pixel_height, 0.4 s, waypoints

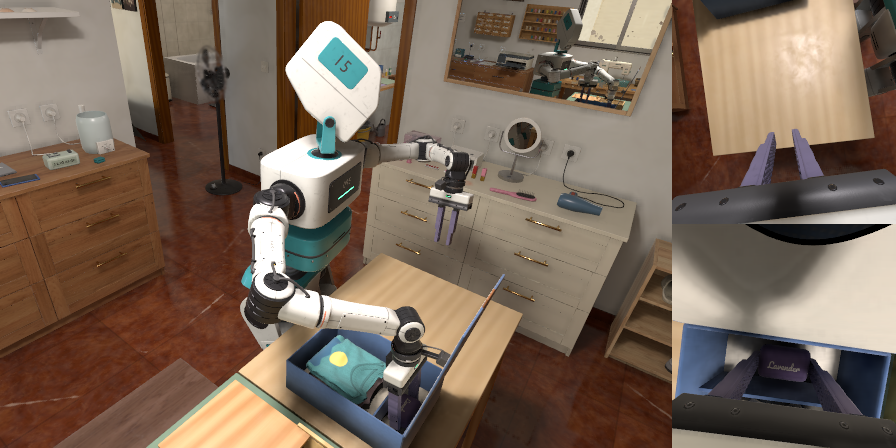R 222 890 665, 11 99 -7, -59 1 -81, 83. L 399 723 1189, -4 98 -20, -81 9 58, 29. Base. Camera 924, 3 50 87, 100 -6 0

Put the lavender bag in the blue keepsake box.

R403412023500500501499 L442238201 B500500500
